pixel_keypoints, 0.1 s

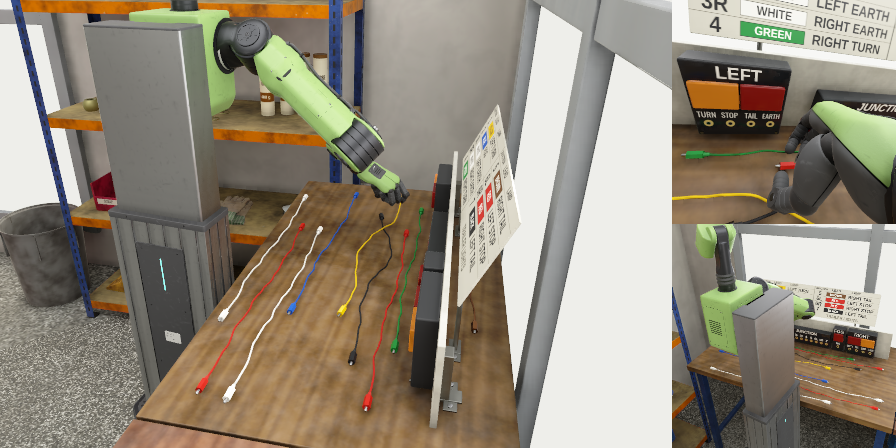R 158 -62 1525, 26 70 67, 80 24 -55, 14, tips 17 26 107, 18 67 108, 6 43 74, -10 40 66. Base. Camera 697, 0 -90 -44

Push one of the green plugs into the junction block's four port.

R546417500551465498559467501t500500499i500500500m500500499r500500500 B501500540
